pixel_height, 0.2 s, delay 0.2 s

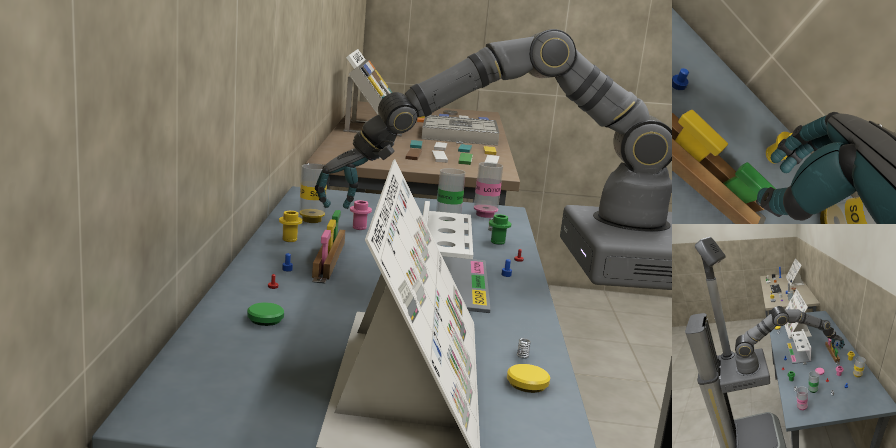R 27 441 1606, 0 100 0, -99 0 15, 25, tips 12 21 104, 20 59 105, 5 59 105. Base. Camera 539, 2 29 96, 100 -6 0

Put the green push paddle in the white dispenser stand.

R335211078500500500501t500500500i500500500m500500500 B500500500
